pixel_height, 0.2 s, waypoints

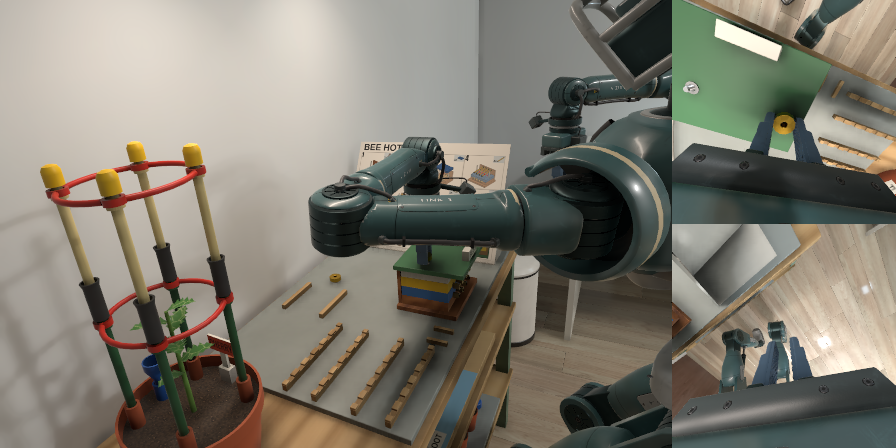R 499 372 1059, -1 100 -1, 79 1 61, 18. L 136 423 845, 0 100 0, -38 0 -92, 27. Base. Camera 566, -4 37 93, 99 11 0

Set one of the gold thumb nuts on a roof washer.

R559181194 L424253142500561499473 B500500500
